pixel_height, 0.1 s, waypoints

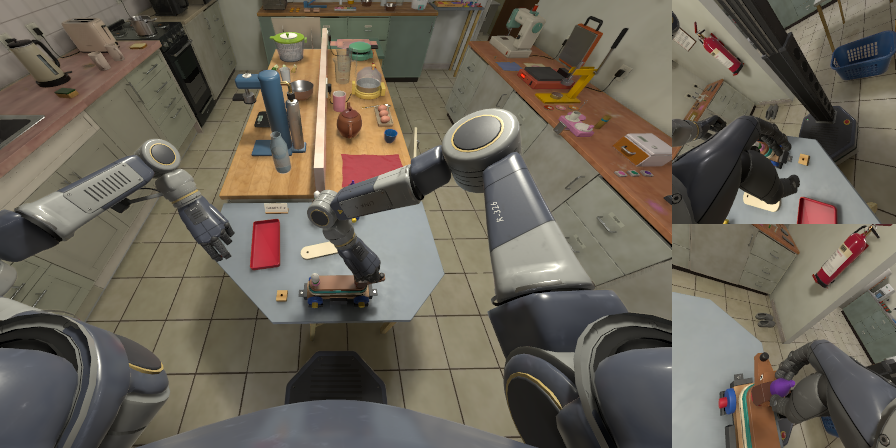R 77 597 260, 0 100 0, 78 0 -62, 23, tips 15 28 125, 23 64 126, 7 67 126, -10 43 56, -22 42 50. L -304 507 282, 0 100 0, -68 0 74, 35, tips 15 -21 124, 24 -72 125, 6 -72 125, -10 -40 66, -22 -39 60. Base. Head 0 54. Camera 788, 0 82 58, 100 0 0

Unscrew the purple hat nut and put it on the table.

R362270192500586501513t500494500i500508500m500505499r500498506l500498505 L217247282501501501501t500500499i500500500m500500500r500500501l500500498 B500500500 E500500
